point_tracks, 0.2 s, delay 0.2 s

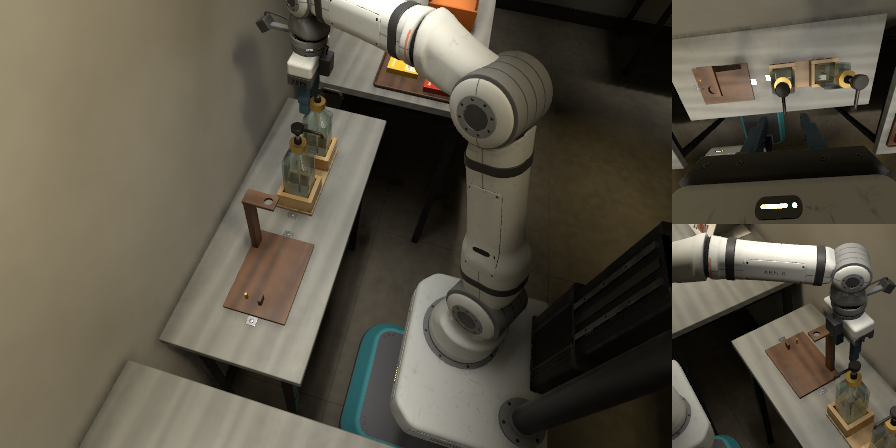R -55 -256 890, -5 55 83, 29 -79 54, 46. Camera 948, 5 -55 -83
0: (307.9, 46.3, 0.789)
1: (302.8, 108.6, 0.872)
2: (313.2, 88.3, 0.907)

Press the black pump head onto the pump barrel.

0: (308.2, 45.0, 0.787)
1: (303.2, 107.7, 0.869)
2: (313.6, 87.4, 0.905)
